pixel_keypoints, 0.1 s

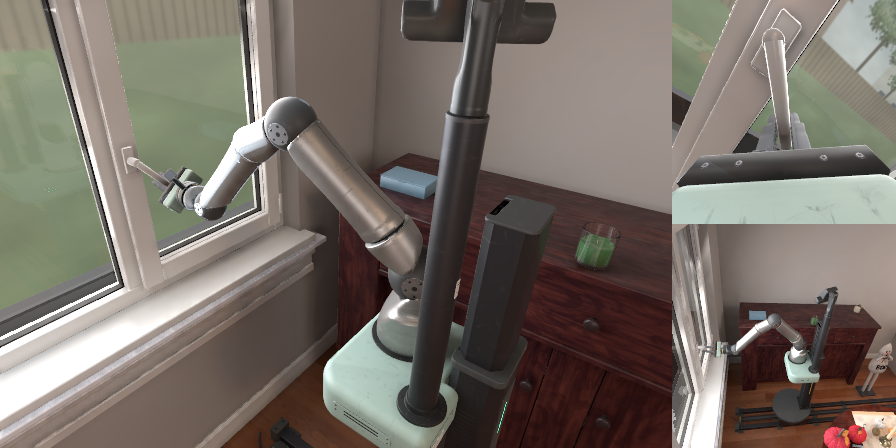R -479 -120 1169, -77 -33 54, 50 -84 20, 17. Base. Camera 1559, 1 -88 -47

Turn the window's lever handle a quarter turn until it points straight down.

R343466490313453490319445490 B500500500
